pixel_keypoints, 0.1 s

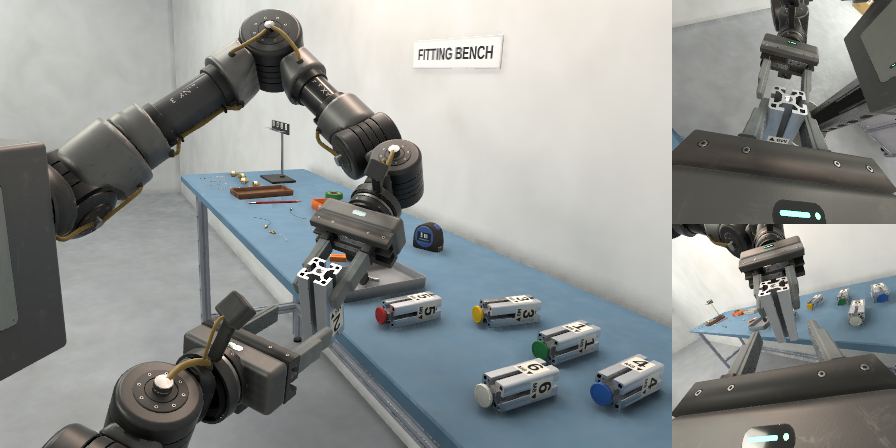R -46 117 641, 51 -22 83, 85 27 -45, 64. L -19 77 671, -50 70 -52, -85 -27 45, 40. Camera 419, 2 -97 -26

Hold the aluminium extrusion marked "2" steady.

R401707536 L530490500476590487490598513
